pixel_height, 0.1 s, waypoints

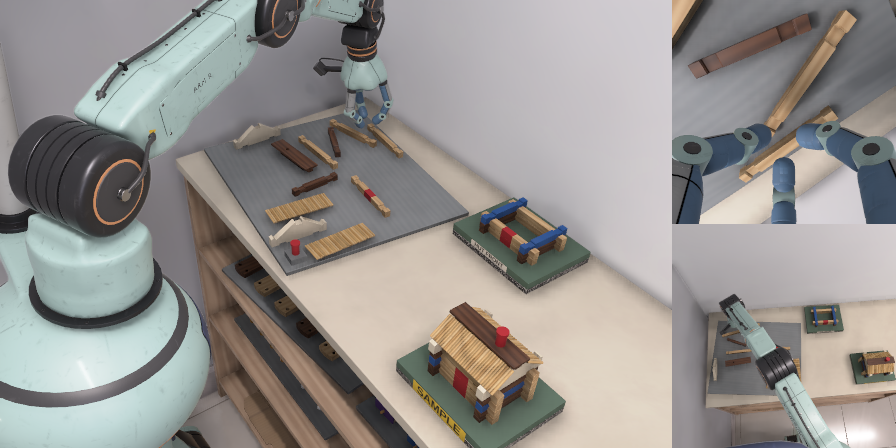R 68 757 1307, 9 99 8, 66 -12 74, 23, tips 0 -20 146, 17 10 146, -16 9 147. Base. Camera 828, 0 63 78, 100 0 0

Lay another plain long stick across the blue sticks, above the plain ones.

R356117053501504500499t500500501i500500500m500500500 B500500500
